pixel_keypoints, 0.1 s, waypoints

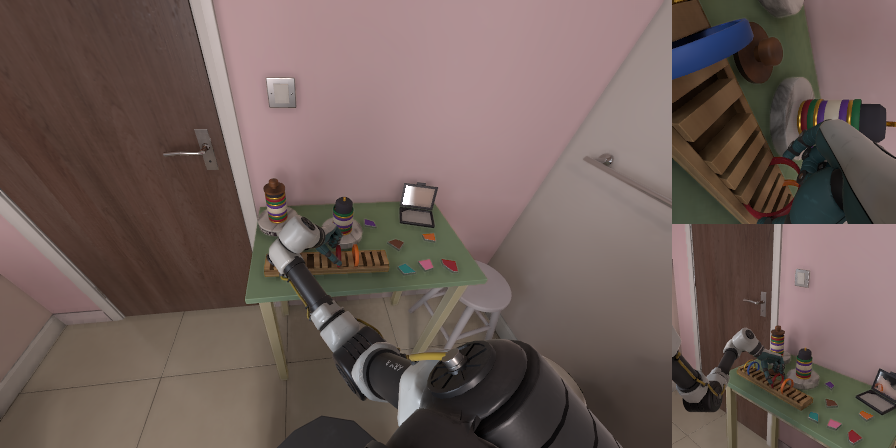R 3 92 801, 59 63 51, -9 -58 81, 43, tips 15 7 125, 15 86 126, 6 44 72, -10 41 64, -22 39 58. Head -41 38. Camera 650, 4 -75 -66

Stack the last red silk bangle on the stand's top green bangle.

R476506498501549506499534491t501513500i501488500m500500499r500500499l501500499 E502499
